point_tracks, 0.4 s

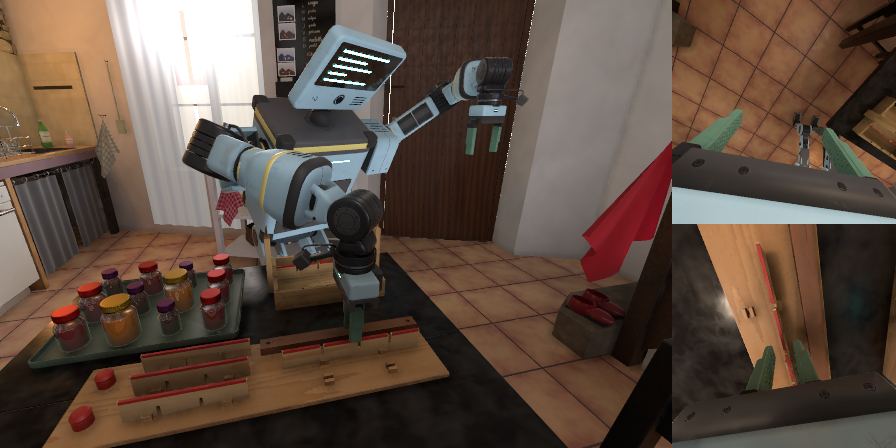R 29 183 531, 0 94 33, -23 -32 92, 26. L 437 -225 904, 1 94 33, -84 19 -51, 110. Base. Camera 1172, -1 -94 -33
0: (353.3, 265.5, 0.492)
1: (355.5, 335.5, 0.510)
2: (348.1, 318.7, 0.553)
10: (487.5, 104.9, 0.864)
11: (467.7, 149.3, 0.870)
12: (493.3, 146.7, 0.937)
base: (0.000, 0.000, 0.000)

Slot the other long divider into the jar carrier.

0: (354.3, 270.0, 0.495)
1: (356.5, 339.4, 0.513)
2: (349.1, 322.4, 0.555)
10: (487.6, 104.9, 0.864)
11: (467.8, 149.3, 0.870)
12: (493.4, 146.7, 0.937)
